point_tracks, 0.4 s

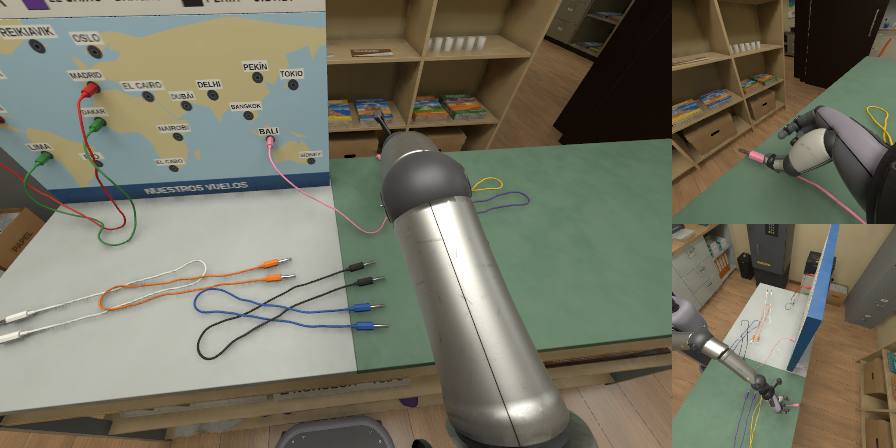R 156 -212 738, -35 -9 93, 90 -30 30, 16, tips 12 20 104, 13 59 105, 5 37 62, -8 34 56. Base. Head -6 49. Camera 490, 0 -66 -75
0: (417.8, 138.4, 0.626)
1: (385.1, 148.8, 0.733)
2: (395.7, 146.1, 0.744)
3: (0.012, 0.020, 0.104)
4: (0.013, 0.059, 0.105)
5: (0.005, 0.037, 0.062)
6: (-0.008, 0.034, 0.056)
base: (0.000, 0.000, 0.000)
head: (-0.100, 0.850)

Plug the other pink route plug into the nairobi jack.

0: (409.5, 147.2, 0.650)
1: (379.6, 153.5, 0.757)
2: (390.2, 150.7, 0.767)
6: (-0.008, 0.034, 0.055)
